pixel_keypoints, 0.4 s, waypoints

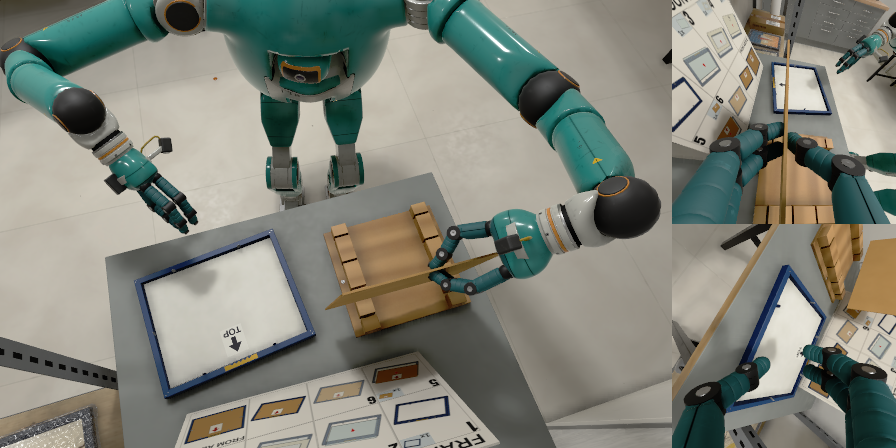R -279 -4 815, 52 73 43, 63 1 -78, 33, tips 0 -23 145, 12 27 146, -12 28 147. L 149 65 647, -77 36 52, -27 -93 24, 0, tips 0 8 144, 12 -6 146, -12 -6 146. Camera 858, 2 -42 -91

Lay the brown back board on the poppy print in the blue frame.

R267398472321482436331464445t500498500i500496500m500496500 L631526509540528455541549462t500480489i500516493m500515493
